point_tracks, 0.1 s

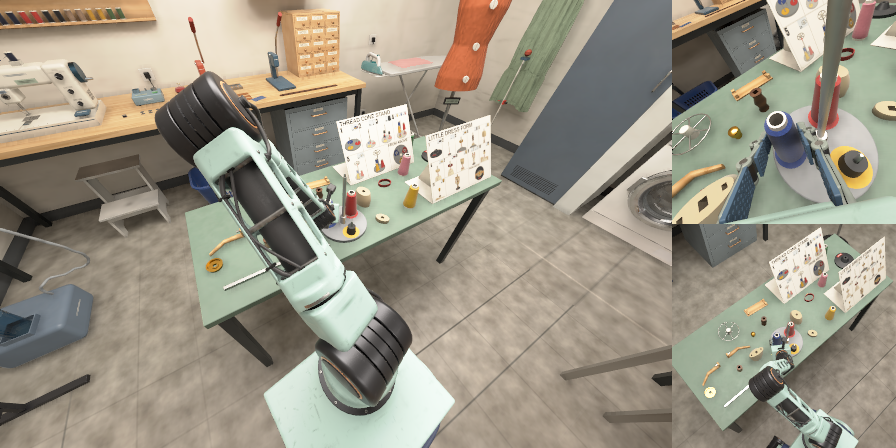R -31 -56 880, 4 -12 99, 100 4 -4, 46. Base. Camera 705, 0 -67 -74
0: (324.3, 211.0, 0.761)
1: (318.7, 208.5, 0.881)
2: (335.3, 209.1, 0.879)
base: (0.000, 0.000, 0.000)

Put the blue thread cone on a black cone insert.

0: (324.3, 211.6, 0.763)
1: (319.8, 209.1, 0.883)
2: (334.1, 209.6, 0.880)
